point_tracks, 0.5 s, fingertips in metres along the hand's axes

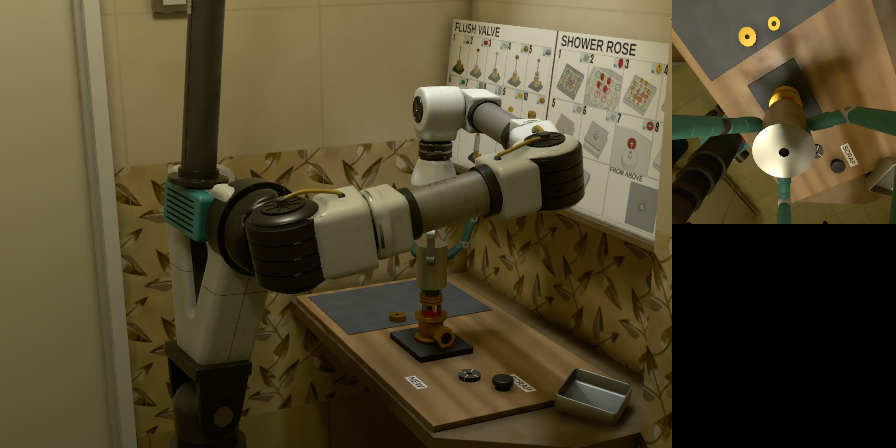R 174 80 1740, -1 97 25, 79 16 -60, 50, tips 0 -31 174, 28 16 175, -26 16 175. Camera 727, -2 -96 -27
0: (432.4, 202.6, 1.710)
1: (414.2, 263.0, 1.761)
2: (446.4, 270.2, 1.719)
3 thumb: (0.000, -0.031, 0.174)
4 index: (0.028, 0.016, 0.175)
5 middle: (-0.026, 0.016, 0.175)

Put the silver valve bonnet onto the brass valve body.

0: (432.4, 219.9, 1.718)
1: (417.5, 280.3, 1.765)
2: (442.8, 286.3, 1.732)
3 thumb: (0.000, -0.019, 0.170)
4 index: (0.010, 0.006, 0.168)
5 middle: (-0.011, 0.008, 0.169)
